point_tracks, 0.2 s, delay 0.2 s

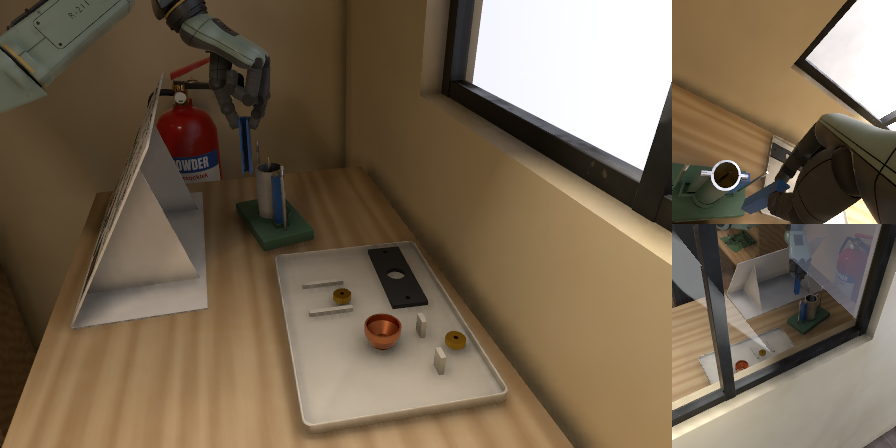R -150 -173 836, 0 91 42, 100 3 -7, 3, tips 20 40 148, 22 69 150, 8 54 76, -13 51 68. Camera 1289, 0 -87 -49
0: (237.8, 40.5, 0.786)
1: (236.9, 117.6, 0.837)
2: (250.5, 117.8, 0.835)
3: (0.020, 0.040, 0.148)
4: (0.022, 0.069, 0.150)
5: (0.008, 0.054, 0.076)
6: (-0.013, 0.051, 0.068)

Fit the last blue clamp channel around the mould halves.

0: (248.2, 26.8, 0.853)
1: (249.6, 99.4, 0.902)
2: (260.7, 98.2, 0.908)
3: (0.022, 0.052, 0.145)
4: (0.024, 0.056, 0.146)
5: (0.008, 0.053, 0.077)
